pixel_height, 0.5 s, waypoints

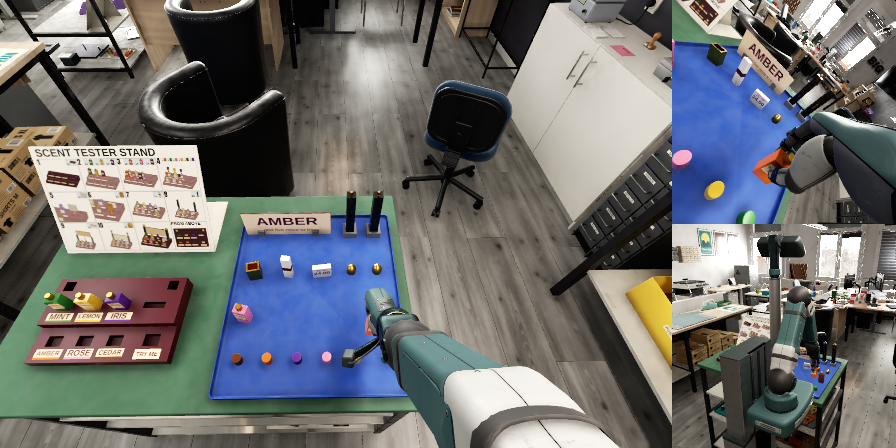R 81 662 242, 1 100 0, -8 0 100, 17, tips 15 32 124, 21 64 125, 4 64 125. Base. Head 87 53. Camera 776, 0 80 61, 100 0 0

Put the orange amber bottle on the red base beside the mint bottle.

R373321114500500500485t502515495i500489497m500494498 B472500499
